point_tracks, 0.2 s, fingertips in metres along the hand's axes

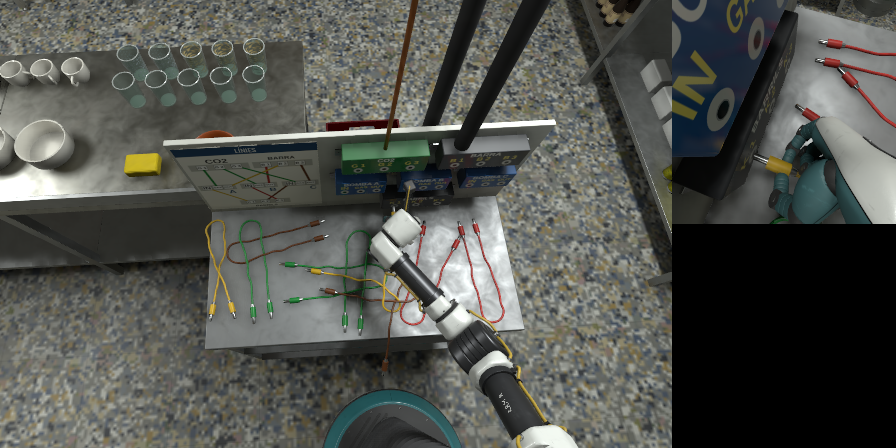R 160 -9 1187, -46 -9 88, 87 14 47, 3, tips 19 34 106, 19 60 106, 6 46 62, -10 44 56, -22 42 51. Base. Camera 2003, -1 -36 -93
0: (417.1, 223.7, 1.081)
1: (387.3, 219.1, 1.182)
2: (393.8, 220.3, 1.193)
3 thumb: (0.019, 0.034, 0.106)
4 index: (0.019, 0.060, 0.106)
5 middle: (0.006, 0.046, 0.062)
6 ring: (-0.010, 0.044, 0.056)
7 little: (-0.022, 0.042, 0.051)
base: (0.000, 0.000, 0.000)

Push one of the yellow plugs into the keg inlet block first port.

0: (417.1, 222.0, 1.082)
1: (387.8, 217.6, 1.183)
2: (393.3, 218.6, 1.192)
3 thumb: (0.019, 0.044, 0.102)
4 index: (0.020, 0.051, 0.102)
6 ring: (-0.010, 0.044, 0.055)
7 little: (-0.022, 0.042, 0.050)
